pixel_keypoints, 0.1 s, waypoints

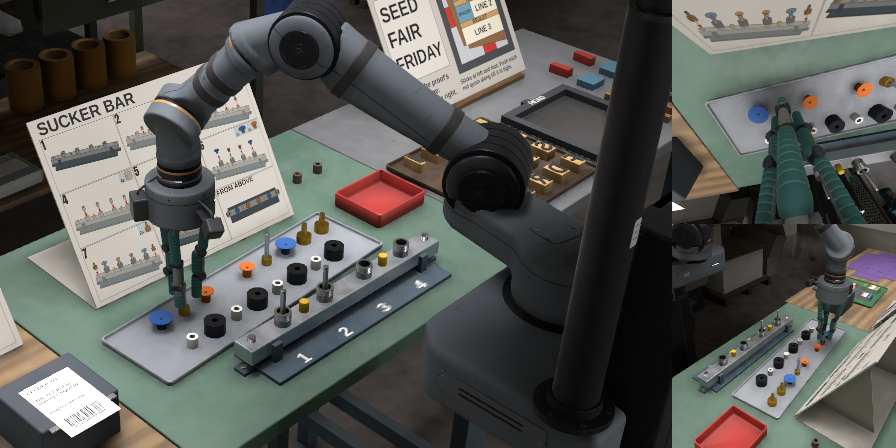R -232 102 1700, -5 85 53, 16 -52 84, 25. Camera 1046, 5 -85 -53

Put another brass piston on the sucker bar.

R345501500343613501352588501
